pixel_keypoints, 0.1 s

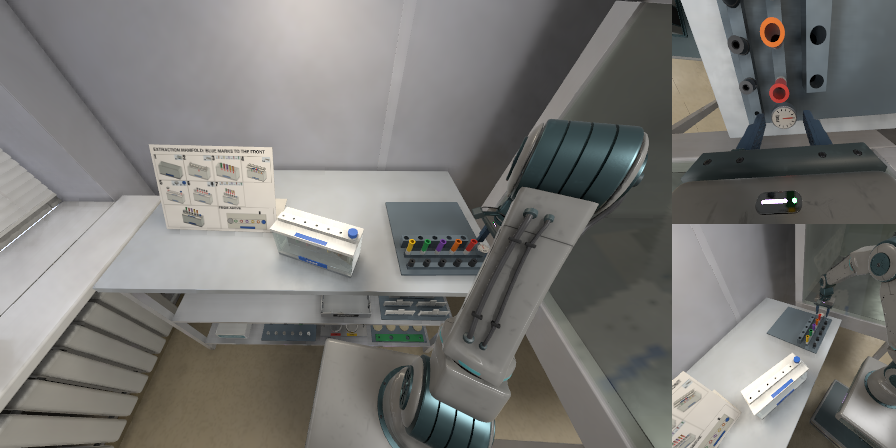R 477 73 716, 1 68 73, 0 -73 68, 54. Base. Camera 641, 0 -68 -74

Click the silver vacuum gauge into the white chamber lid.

R666498511650550510641522509 B500500500
